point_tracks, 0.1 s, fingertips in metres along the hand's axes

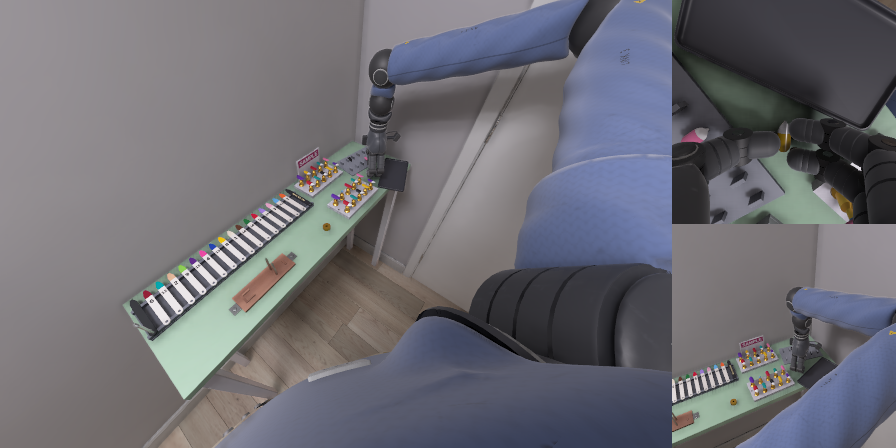R 144 -212 901, 0 64 77, 8 76 -64, 6, tips 0 -15 158, 15 14 160, -15 14 160. Base. Camera 573, 0 -64 -77
0: (374.6, 143.1, 0.809)
1: (370.1, 168.4, 0.909)
2: (371.3, 172.4, 0.893)
3 thumb: (0.000, -0.015, 0.158)
4 index: (0.015, 0.014, 0.160)
5 middle: (-0.015, 0.014, 0.160)
base: (0.000, 0.000, 0.000)

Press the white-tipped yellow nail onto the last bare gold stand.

0: (374.3, 138.1, 0.788)
1: (369.8, 164.7, 0.888)
2: (370.8, 168.5, 0.872)
3 thumb: (0.000, -0.014, 0.158)
4 index: (0.015, 0.013, 0.159)
5 middle: (-0.015, 0.013, 0.160)
